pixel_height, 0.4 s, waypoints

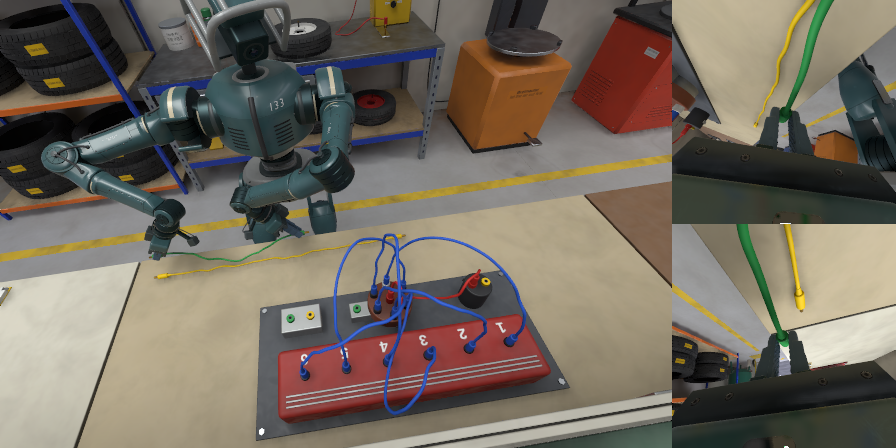R -625 750 545, -58 81 -8, 11 -2 -99, 14. L -180 749 607, 60 80 5, -31 17 94, 14. Base. Camera 832, -6 76 64, 100 8 0

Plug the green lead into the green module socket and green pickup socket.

R163250160500506462486 L302225149466468520486 B500500500
